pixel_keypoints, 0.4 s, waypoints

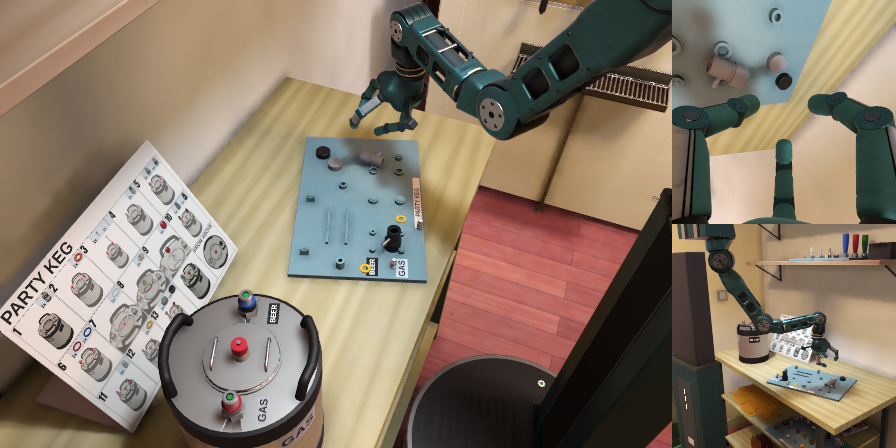R 65 -222 1233, -55 41 73, -78 -58 -25, 53, tips 0 -35 153, 30 17 152, -30 18 152. Base. Camera 1705, 0 -68 -73

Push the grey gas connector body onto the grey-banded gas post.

R574294509551360510525322512t500500500i500500501m500500501 B500500500
